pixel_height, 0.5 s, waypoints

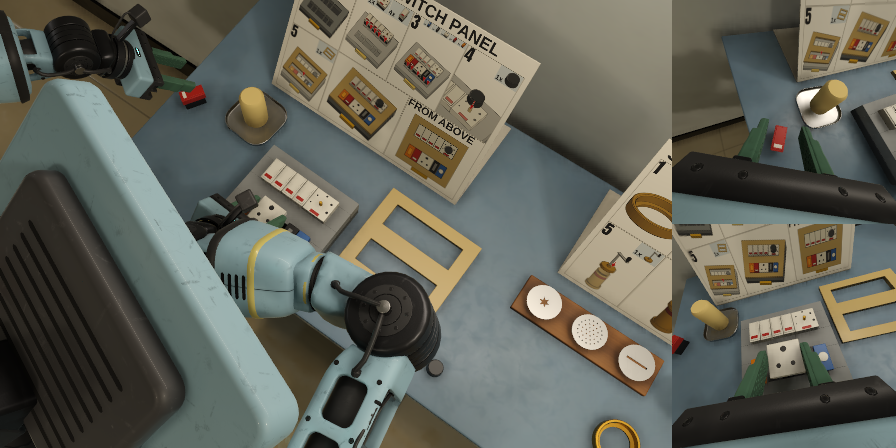R -120 968 367, 44 71 56, 78 0 -62, 44. L -279 985 636, 61 75 26, 39 0 -92, 43. Base. Camera 1082, -1 94 34, 100 1 0

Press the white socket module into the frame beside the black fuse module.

R265213109500499500490 L181073097
